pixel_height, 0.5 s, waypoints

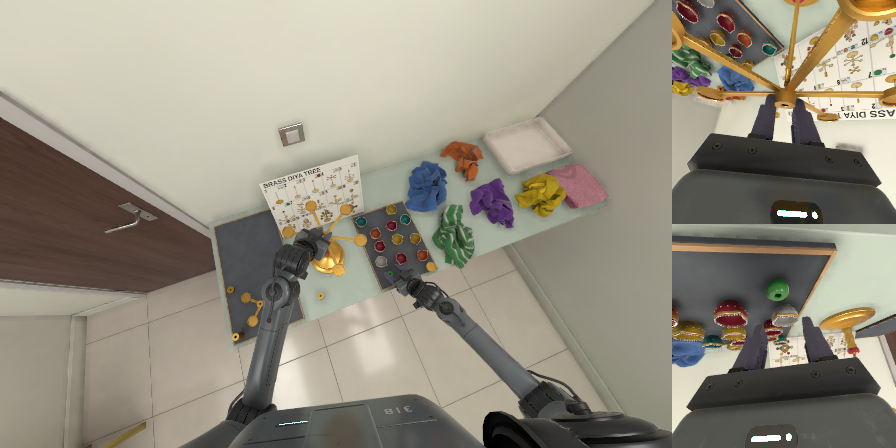R 238 951 155, -39 74 54, -82 0 -58, 50. L -40 711 240, 33 74 58, -87 0 49, 26. Base. Head -6 69. Camera 1033, 0 93 36, 100 0 0

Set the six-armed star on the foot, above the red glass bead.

R392270082 L323236285500500500474 B500500500 E501500
